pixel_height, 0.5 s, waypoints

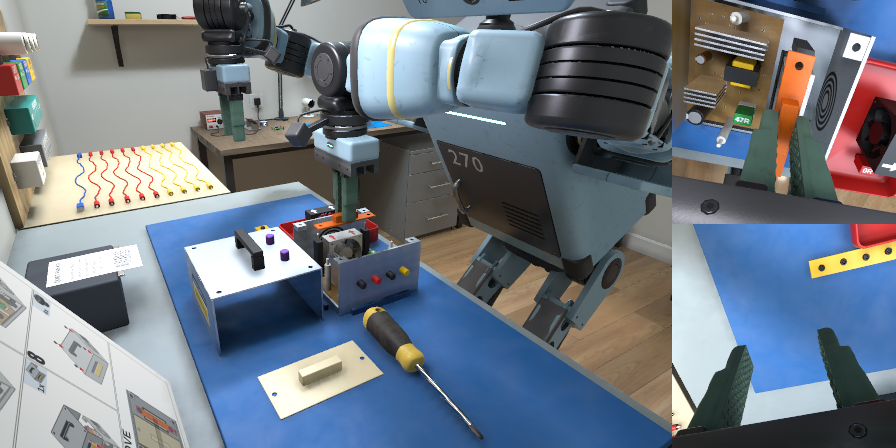R -194 165 811, 0 100 1, 49 1 -87, 50. L 12 250 616, 0 100 0, -48 0 88, 11. Base. Camera 365, 0 40 92, 100 1 0

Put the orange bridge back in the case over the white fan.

R233131200501500498500 L341224091500498501489 B500500500
